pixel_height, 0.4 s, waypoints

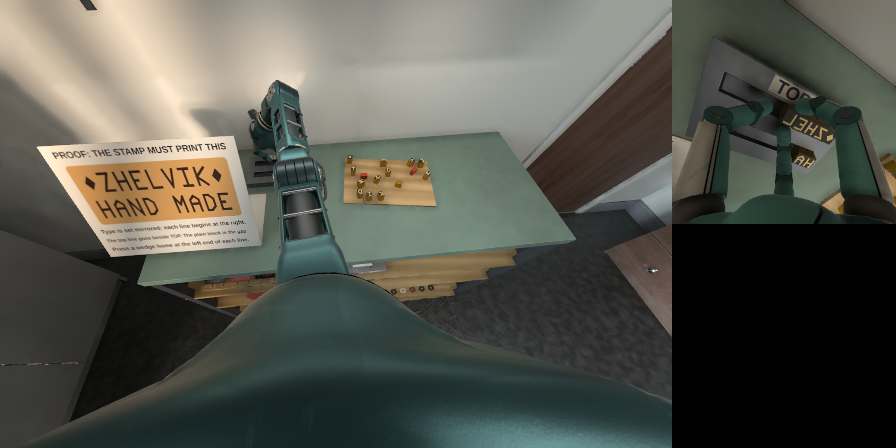R -207 556 591, -2 99 17, 100 0 10, 33, tips 0 -24 153, 21 12 153, -22 13 152. Base. Camera 599, 0 86 51, 100 0 0

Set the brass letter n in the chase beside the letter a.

R282150078496511501501t500500500i500500500m500500501
